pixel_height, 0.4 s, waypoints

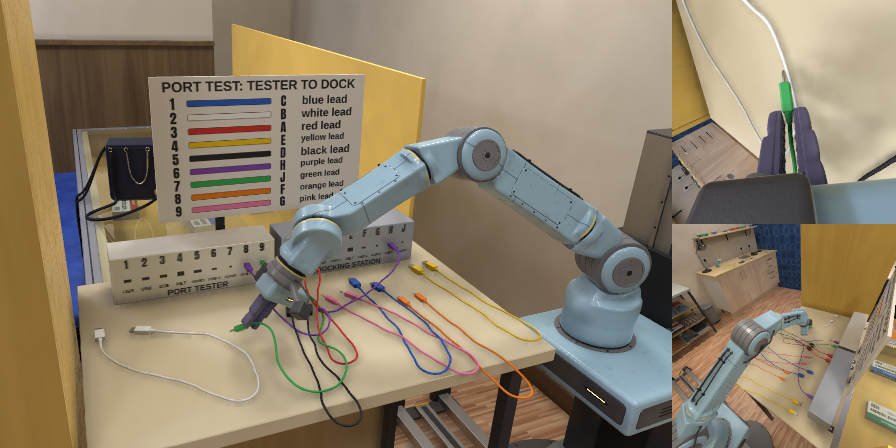R -125 546 884, -57 79 -22, 56 57 60, 9. Base. Camera 599, 2 38 93, 100 -5 0

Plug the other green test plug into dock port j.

R250316054525475504491 B500500500
